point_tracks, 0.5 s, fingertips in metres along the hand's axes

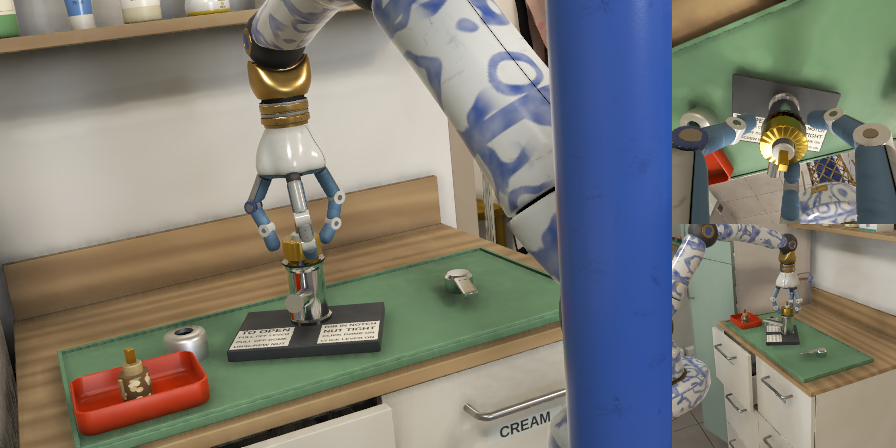R -44 22 1012, 11 96 25, 90 1 -44, 62, tips 0 -40 146, 36 14 145, -27 27 146. Base. Camera 1278, -12 -96 -25
0: (288.3, 146.7, 0.982)
1: (272.4, 239.9, 1.030)
2: (329.4, 241.2, 0.994)
3 thumb: (0.000, -0.040, 0.146)
4 index: (0.036, 0.014, 0.145)
5 middle: (-0.027, 0.027, 0.146)
base: (0.000, 0.000, 0.000)

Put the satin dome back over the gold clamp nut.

0: (280.9, 117.6, 0.972)
1: (262.6, 213.4, 1.021)
2: (325.4, 213.2, 0.983)
3 thumb: (0.000, -0.042, 0.147)
4 index: (0.037, 0.021, 0.147)
5 middle: (-0.036, 0.022, 0.147)
